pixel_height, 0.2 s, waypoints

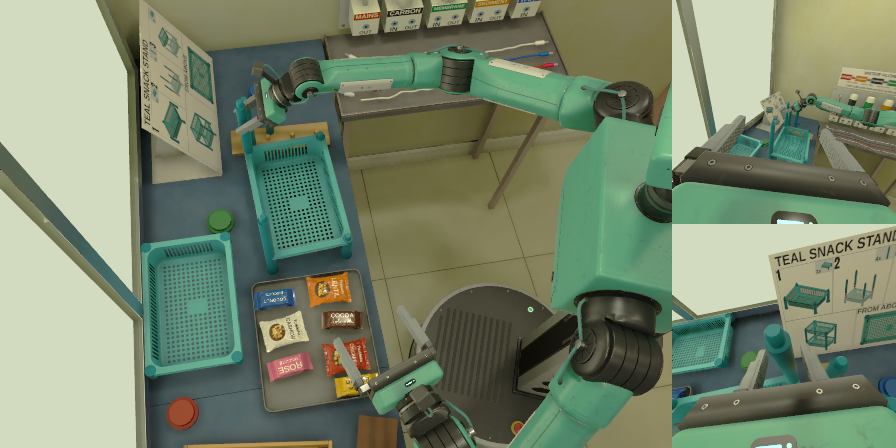R -199 1195 849, -78 61 -14, -17 1 99, 48. L 85 932 256, -49 7 87, 87 8 48, 110. Base. Camera 1433, 3 90 43, 100 -3 0

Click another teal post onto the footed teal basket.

R251111258501500500500 L371329501500500500500 B499500500
